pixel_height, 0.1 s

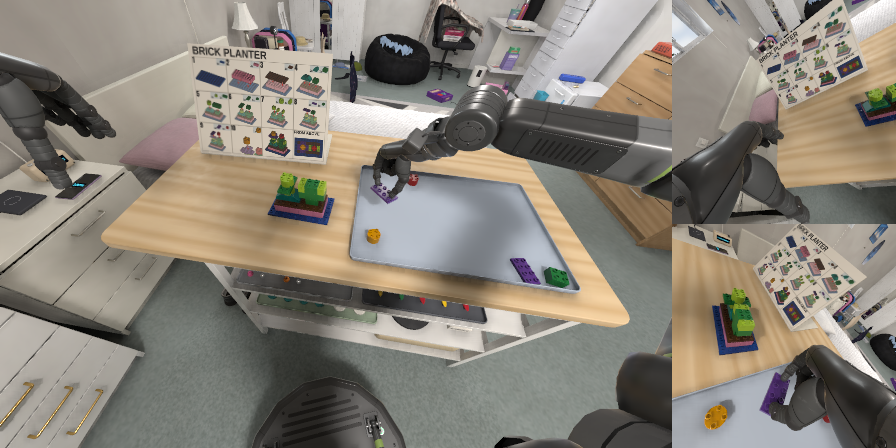R 127 344 403, -9 99 -6, -55 0 83, 21, tips 15 21 124, 15 71 125, 6 44 65, -10 42 58, -22 41 52. L -336 185 271, 0 100 0, 20 0 -98, 96, tips 15 12 123, 21 -106 124, 4 -106 125, -13 -107 122, -28 -104 102. Base. Head -11 40. Camera 447, 3 77 64, 100 -4 0

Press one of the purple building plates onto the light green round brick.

R364176118500481500485t501509499i501491499m500500499r500500501l501500501 L083150262500500500500 B500500500 E501500
